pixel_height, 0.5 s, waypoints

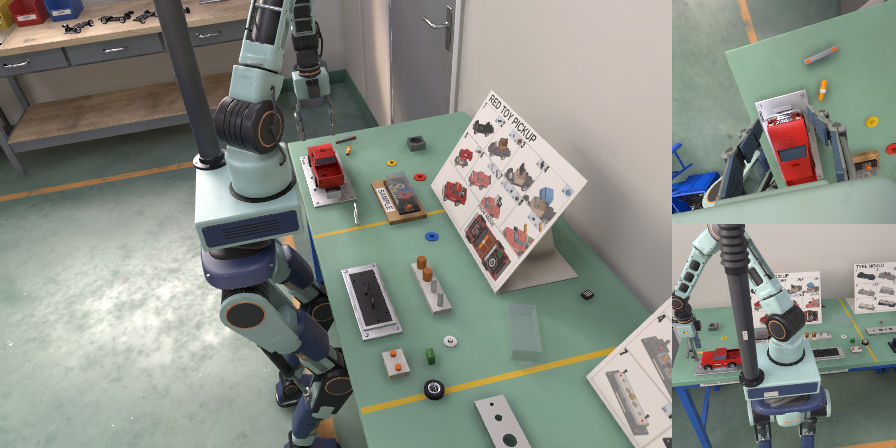R -120 735 1346, 1 100 0, 98 -1 21, 79. Base. Camera 835, -6 63 77, 100 9 0

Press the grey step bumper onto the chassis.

R340112113498485500507 B500500500
